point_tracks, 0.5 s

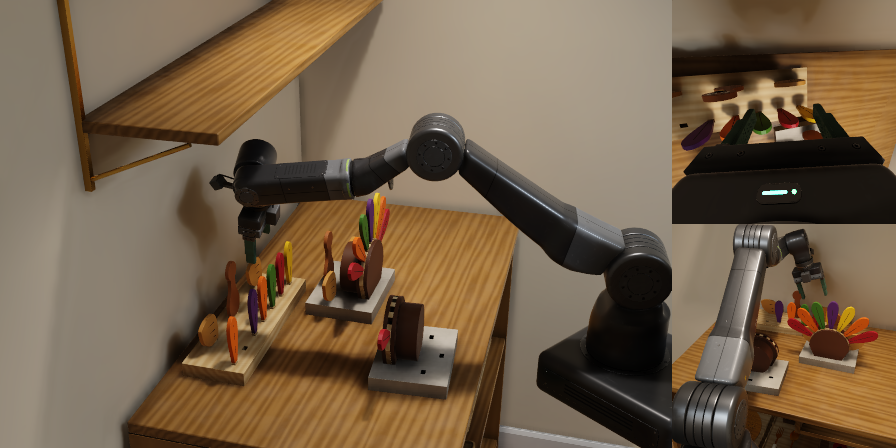R -165 40 1927, -4 71 70, 26 -67 69, 82. Base. Camera 1046, -2 -90 -44
0: (256.1, 200.7, 1.842)
1: (249.5, 258.6, 1.891)
2: (264.8, 225.4, 1.962)
base: (0.000, 0.000, 0.000)

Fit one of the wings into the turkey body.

0: (247.3, 210.1, 1.895)
1: (241.3, 266.5, 1.942)
2: (256.8, 234.5, 2.014)
